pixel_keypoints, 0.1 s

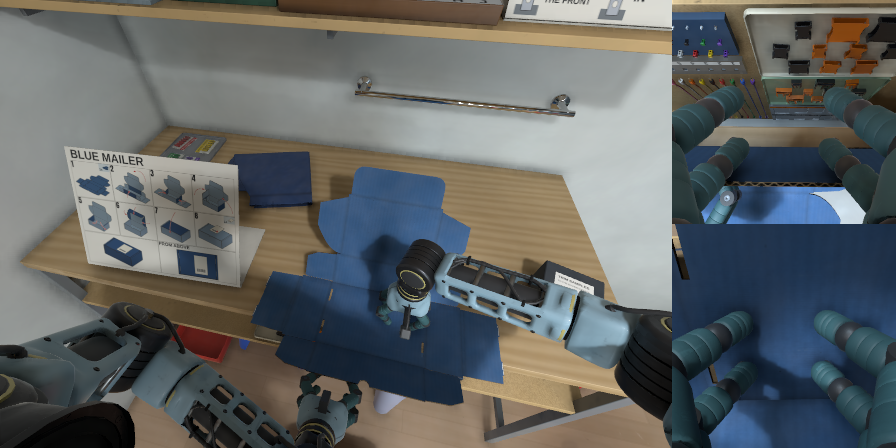R 147 208 679, 1 63 78, -97 -19 16, 35, tips 18 -26 131, 19 25 131, -19 26 131, -19 -26 131. L -7 325 601, 17 -4 98, -97 -17 16, 46, tips 19 31 131, 19 -31 131, -19 -31 131, -19 31 131. Base. Camera 1496, 0 -66 -75

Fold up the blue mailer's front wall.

R573604510574641511552635509t500501500i500500501m500500500 L486767468480712475516726475i500500499m500499500r500500500
